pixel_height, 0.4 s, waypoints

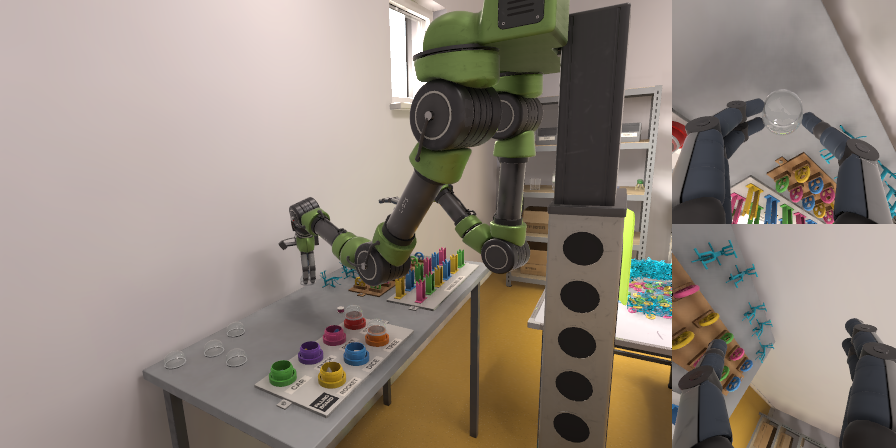R 183 308 1464, -56 43 71, -27 -90 34, 126, tips 0 -75 146, 12 74 147, -12 74 147. L -118 437 1259, 0 100 1, -18 -1 98, 40, tips 0 28 145, 12 -29 146, -12 -29 146. Base. Camera 532, -1 21 98, 100 6 0

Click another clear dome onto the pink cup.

R390218223499500499500i500500500m500500500 L316287095498502500486t500492498i500508498m500508498 B500500500
